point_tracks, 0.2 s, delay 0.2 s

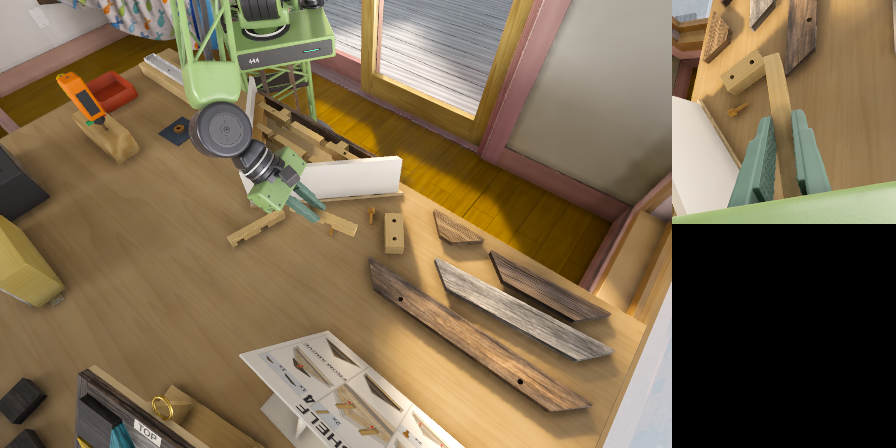R -31 -16 719, 66 56 49, -40 82 -41, 17. Base. Camera 703, -5 -56 -83
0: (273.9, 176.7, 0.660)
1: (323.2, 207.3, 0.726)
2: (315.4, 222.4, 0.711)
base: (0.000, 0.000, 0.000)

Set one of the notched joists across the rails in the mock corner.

0: (284.9, 140.8, 0.682)
1: (323.1, 187.3, 0.738)
2: (312.6, 195.6, 0.731)
